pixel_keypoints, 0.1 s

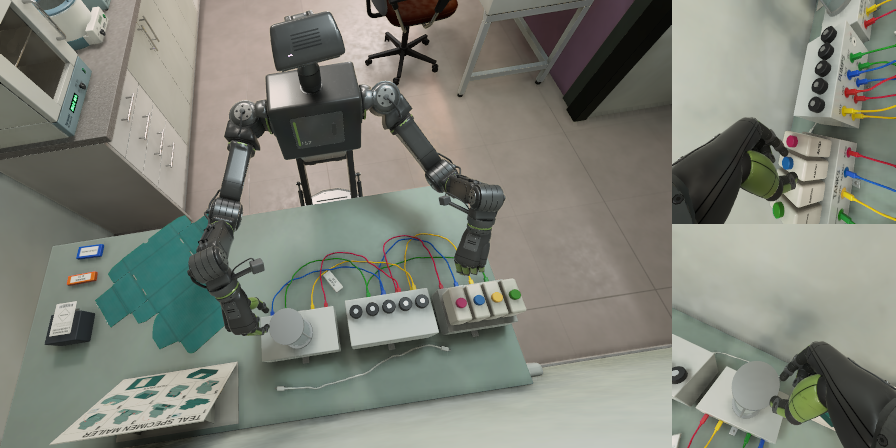R -180 241 801, 32 32 89, 13 92 -38, 14, tips 15 27 124, 15 67 126, 7 43 74, -10 40 66, -21 39 59. L 377 119 900, 37 54 76, 53 -79 30, 14, tips 15 -27 124, 16 -67 125, 7 -44 74, -10 -40 66, -21 -39 60. Base. Camera 1175, -7 -42 -91

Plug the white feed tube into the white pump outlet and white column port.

R401635500t500500500i500500500m500500500l500500500 L627530500632553500627568500t500500500i500500500m500500500r500500500l500500500 B545485501
